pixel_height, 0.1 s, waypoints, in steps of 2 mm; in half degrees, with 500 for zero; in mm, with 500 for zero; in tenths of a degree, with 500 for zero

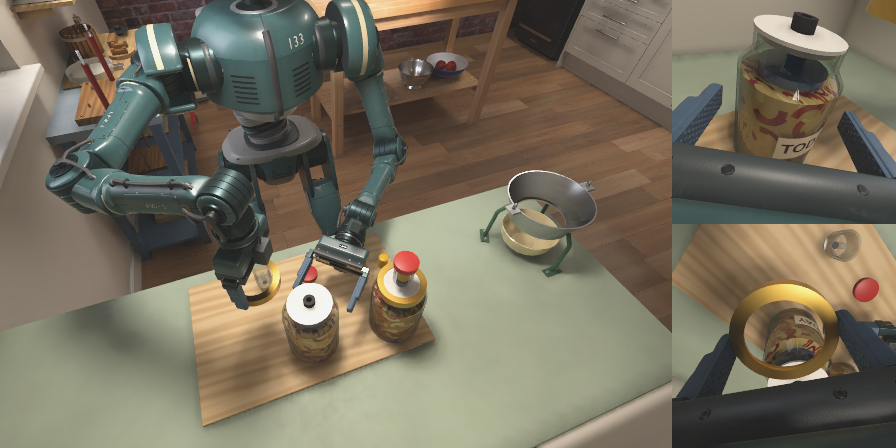R -158 552 350, -1 100 1, 23 0 97, 93. L -34 649 370, -40 17 -90, -91 0 40, 110. Base. Camera 1567, -1 76 65, 100 1 0

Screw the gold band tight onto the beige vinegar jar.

R265276516500482500492 L323294459 B499500499
